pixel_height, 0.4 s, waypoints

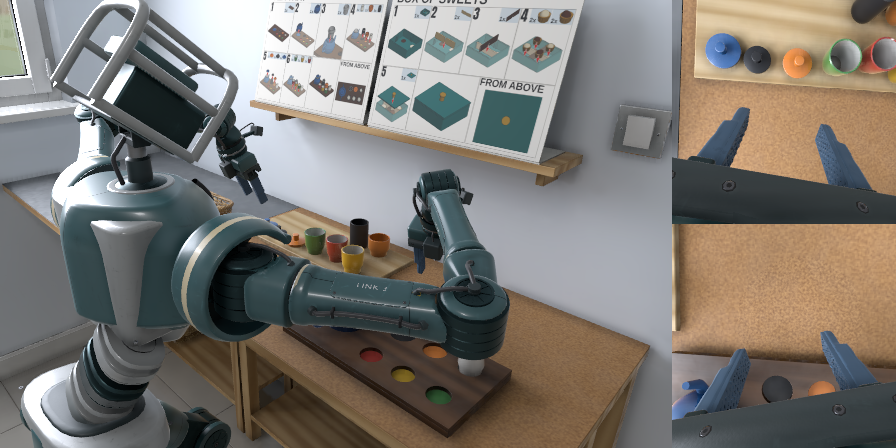R 213 497 915, 16 94 30, 87 1 -49, 72. L -199 456 1236, 31 93 22, 60 -1 -80, 68. Base. Camera 631, 0 40 92, 100 -1 0

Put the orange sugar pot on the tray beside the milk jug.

R406241129508449497500 L254193175
